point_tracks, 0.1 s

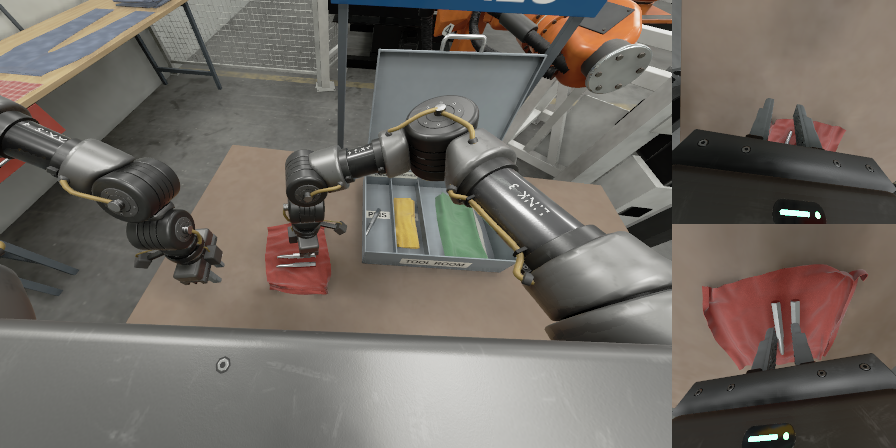R -86 75 662, -11 54 83, 20 83 -51, 21. L -298 119 575, 1 53 85, -7 -85 53, 29. Base. Head 2 58. Camera 1491, 0 -53 -85
0: (305.3, 227.0, 0.562)
1: (304.4, 242.6, 0.672)
2: (306.3, 255.3, 0.651)
10: (190.1, 250.2, 0.473)
11: (218.1, 261.4, 0.588)
12: (214.2, 280.1, 0.562)
base: (0.000, 0.000, 0.000)
head: (0.036, 1.013)

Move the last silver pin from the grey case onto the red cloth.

0: (316.6, 214.9, 0.558)
1: (313.1, 233.1, 0.668)
2: (317.2, 246.0, 0.646)
head: (0.038, 1.013)
